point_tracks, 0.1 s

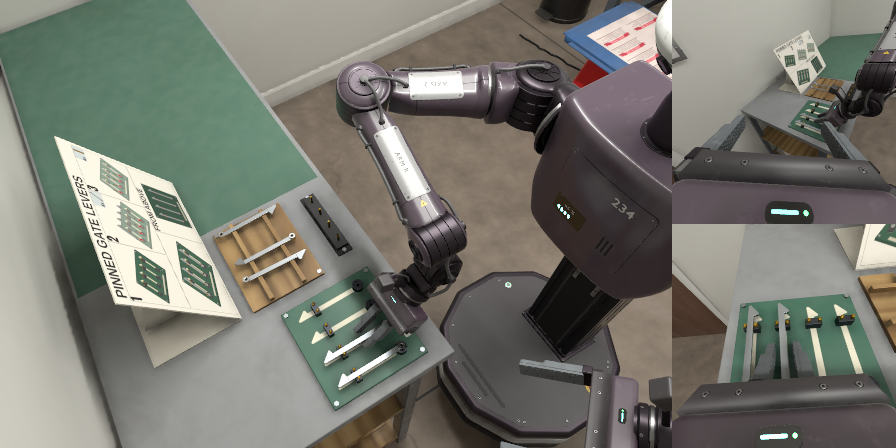R 56 212 952, -58 70 40, -51 -71 50, 24. L 226 224 605, -85 -3 52, 43 -60 68, 110. Base. Camera 951, -7 -54 -84
0: (404.4, 293.3, 0.904)
1: (370.6, 343.2, 0.941)
2: (358.3, 324.5, 0.963)
10: (635.4, 431.1, 0.542)
11: (529.4, 364.4, 0.649)
12: (510.0, 455.2, 0.561)
base: (0.000, 0.000, 0.000)

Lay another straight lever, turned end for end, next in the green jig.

0: (399.8, 286.8, 0.890)
1: (367.2, 338.4, 0.929)
2: (353.7, 317.9, 0.953)
10: (635.4, 431.0, 0.542)
11: (529.3, 364.4, 0.649)
12: (510.0, 455.0, 0.561)
